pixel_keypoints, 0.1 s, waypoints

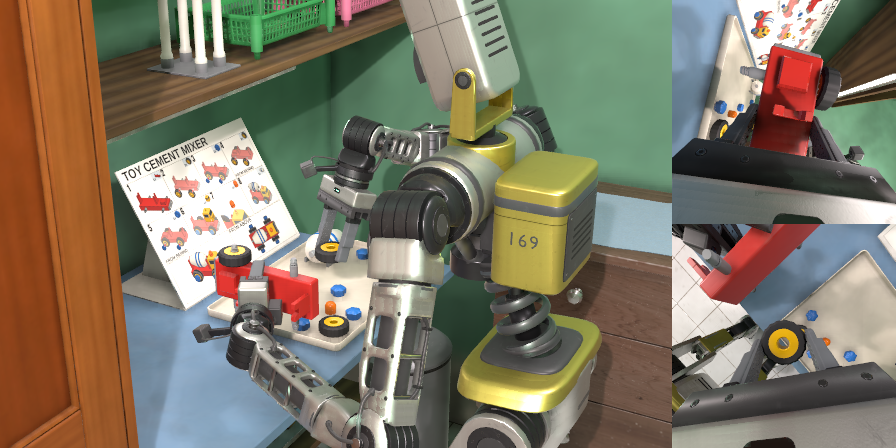R -7 44 1780, -26 94 21, -53 -32 79, 57. L -133 109 1733, 1 -38 92, -1 -92 -38, 70. Base. Camera 913, -1 -92 -38

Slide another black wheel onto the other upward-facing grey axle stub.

R499419464493528465470509461 L417640500422560501424622499 B500500500
